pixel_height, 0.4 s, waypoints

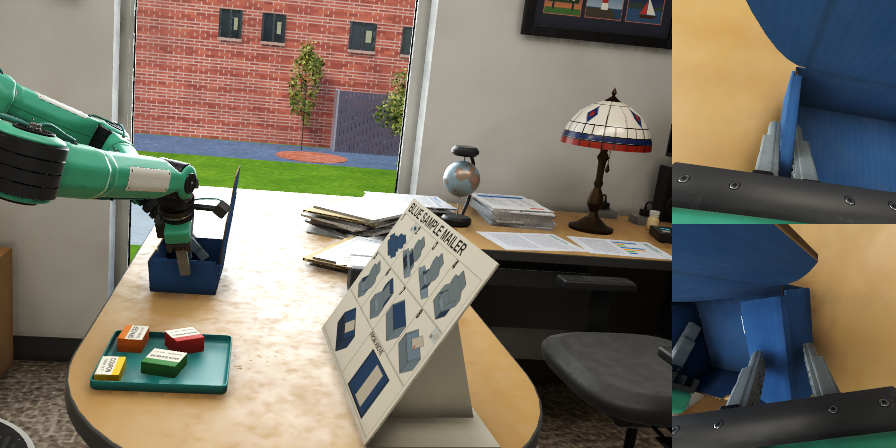R -272 435 1440, 8 90 44, 14 42 -90, 40. L -270 475 1646, 68 73 6, 8 1 -100, 9. Base. Camera 502, 2 22 97, 100 -9 0

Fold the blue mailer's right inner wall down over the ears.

R189271045463514454499 L203260011500500497497 B500501500
